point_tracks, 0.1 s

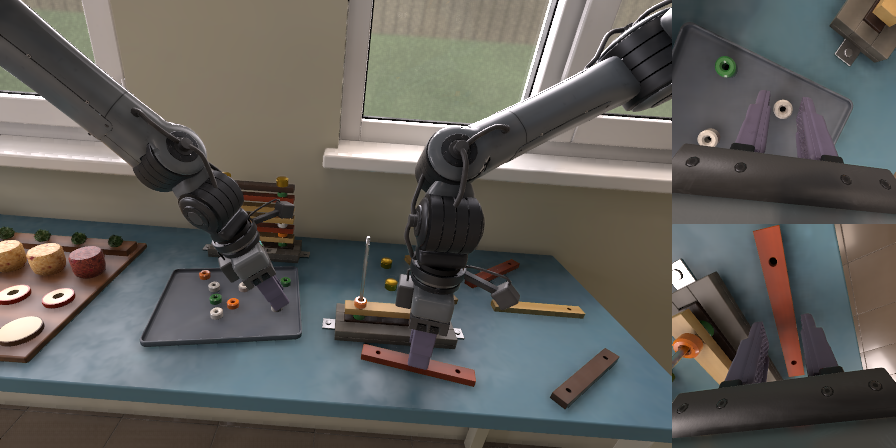R 125 185 521, -6 89 45, -25 42 -87, 36. L -105 124 615, 34 75 56, 39 43 -81, 30. Base. Camera 429, 6 -89 -45
0: (433.3, 281.2, 0.468)
1: (419.3, 333.8, 0.546)
2: (417.8, 361.1, 0.497)
10: (241.6, 244.7, 0.547)
11: (279.0, 302.0, 0.595)
12: (272.0, 285.2, 0.635)
base: (0.000, 0.000, 0.000)

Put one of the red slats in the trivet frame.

0: (430.0, 287.2, 0.472)
1: (416.3, 338.3, 0.550)
2: (414.6, 365.9, 0.501)
10: (242.2, 244.9, 0.547)
11: (279.6, 302.2, 0.594)
12: (272.6, 285.4, 0.635)
